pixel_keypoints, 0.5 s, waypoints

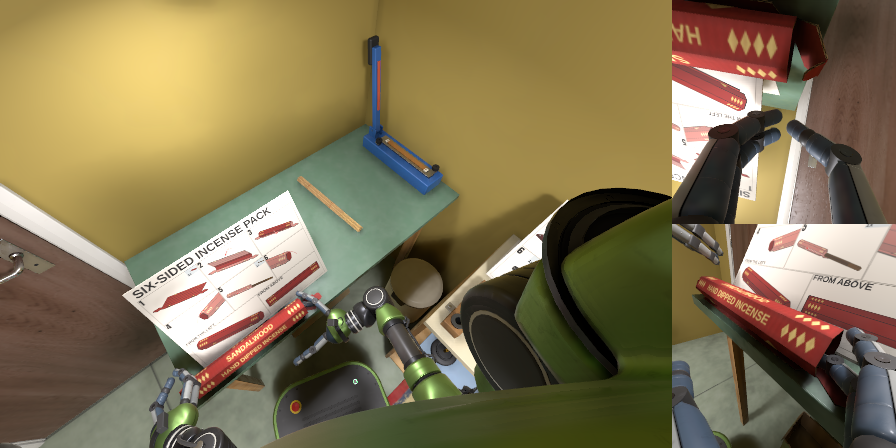R -108 276 804, -98 -5 19, 11 -94 33, 126, tips 0 -104 126, 12 74 146, -12 34 145. L -370 361 652, -45 -37 81, -82 54 -21, 5, tips 0 12 145, 12 -10 146, -12 -10 146. Base. Head -20 57. Camera 1661, 1 -53 -85

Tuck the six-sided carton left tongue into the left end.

R503651508458684509466608512t500500500i500500501m500490503 L350810533334747507338731491t500500500i500499500m500499500 B500500500 E499500
